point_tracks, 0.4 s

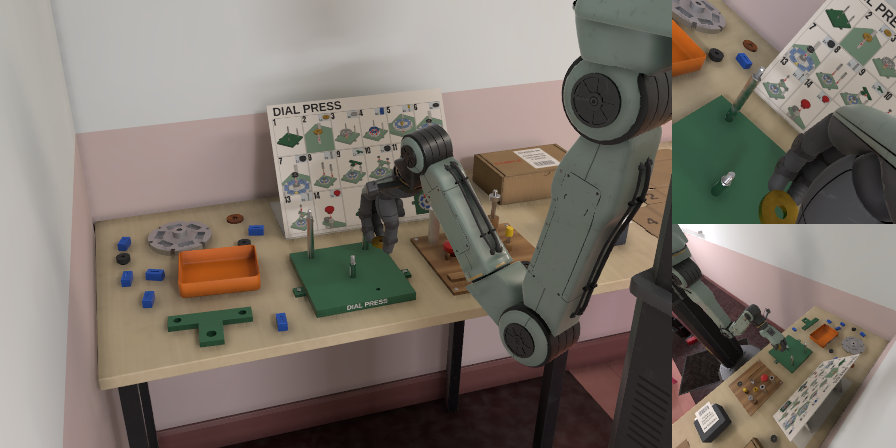R 89 29 1436, 2 88 47, -40 -43 81, 31, tips 20 30 149, 31 80 150, 8 81 150, -13 50 68. Base. Camera 1588, -1 -88 -47
0: (381.1, 181.8, 1.379)
1: (386.5, 243.6, 1.415)
2: (374.7, 232.1, 1.457)
3: (0.020, 0.030, 0.149)
4: (0.031, 0.080, 0.150)
5: (0.008, 0.081, 0.150)
6: (-0.013, 0.050, 0.068)
base: (0.000, 0.000, 0.000)

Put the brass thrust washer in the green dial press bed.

0: (353.6, 182.5, 1.377)
1: (357.7, 242.7, 1.419)
2: (349.8, 234.4, 1.448)
3: (0.021, 0.046, 0.145)
4: (0.030, 0.072, 0.148)
5: (0.008, 0.073, 0.147)
6: (-0.014, 0.052, 0.067)
